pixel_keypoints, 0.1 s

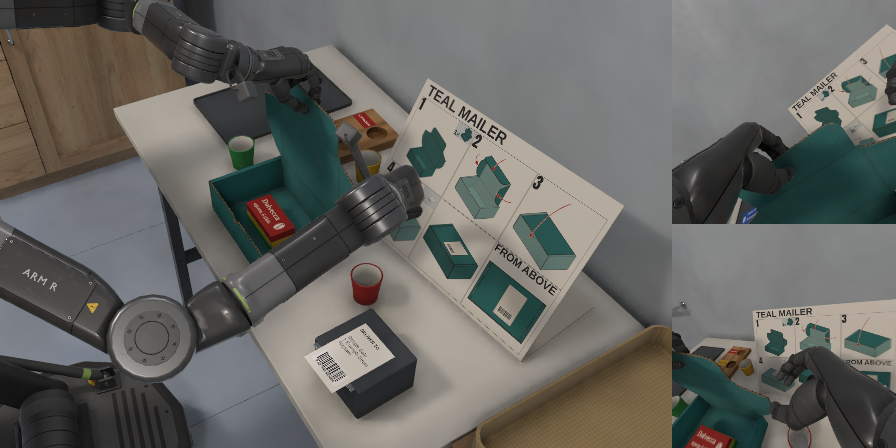R 57 -52 1114, -37 8 93, 86 -34 37, 30, tips 15 24 124, 24 69 125, 6 69 125, -10 40 66, -21 39 60. L -49 -201 1212, 31 53 79, -80 59 -8, 0, tips 15 -40 124, 24 -54 125, 6 -53 125, -10 -40 62, -21 -39 56. Base. Camera 974, 1 -71 -70

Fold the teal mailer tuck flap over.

R571433500523456501548442499t500500500i500499500m500500500r500500501l500500500 L433255497461329498470318497t502481492i498509496m499512494r500500497l501499499 B500500500
